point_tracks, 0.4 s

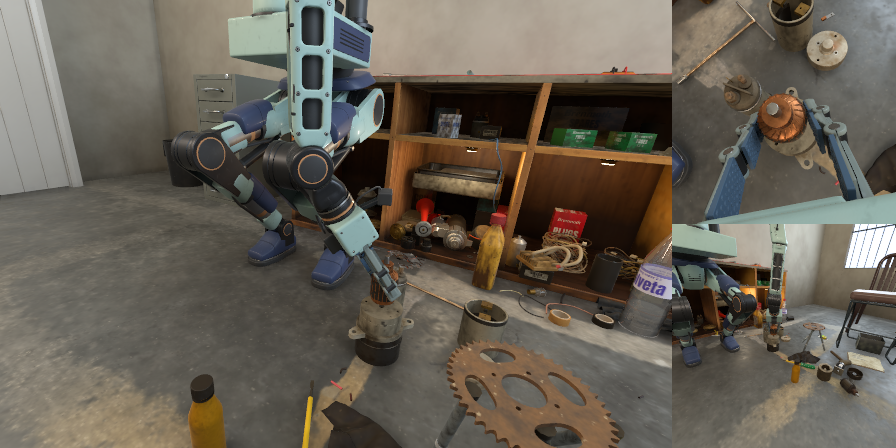R 93 114 612, 48 74 47, 34 34 -88, 52. Camera 477, 5 -94 -34
0: (354.6, 237.1, 0.555)
1: (373.8, 272.0, 0.643)
2: (391.1, 290.2, 0.580)

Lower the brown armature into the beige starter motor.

0: (354.1, 239.8, 0.557)
1: (374.5, 275.3, 0.640)
2: (389.4, 291.3, 0.586)
